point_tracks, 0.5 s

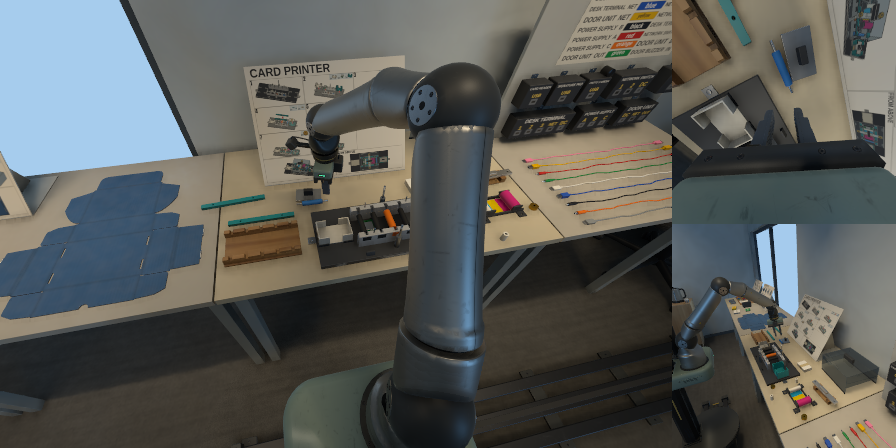R -25 -112 831, 2 52 85, 15 -84 52, 28. Base. Head -11 50. Camera 672, 0 -64 -77
0: (324.3, 154.5, 0.729)
1: (325.0, 191.0, 0.819)
2: (327.7, 178.3, 0.844)
base: (0.000, 0.000, 0.000)
head: (-0.200, 0.880)

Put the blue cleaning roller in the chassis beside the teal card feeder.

0: (308.8, 163.8, 0.774)
1: (311.4, 196.5, 0.867)
2: (309.3, 183.9, 0.890)
